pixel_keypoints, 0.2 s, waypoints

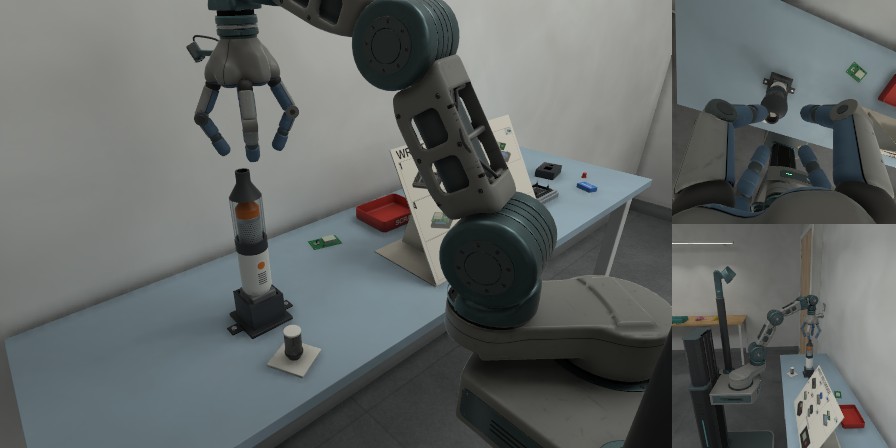R -137 -131 728, 3 89 46, 97 -13 18, 66, tips 0 -43 157, 42 0 157, 0 42 157, -42 0 157. Camera 1322, -3 -89 -46

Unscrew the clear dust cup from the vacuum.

R398294507382410507432403506t500501500i500500500m500500500r500500500
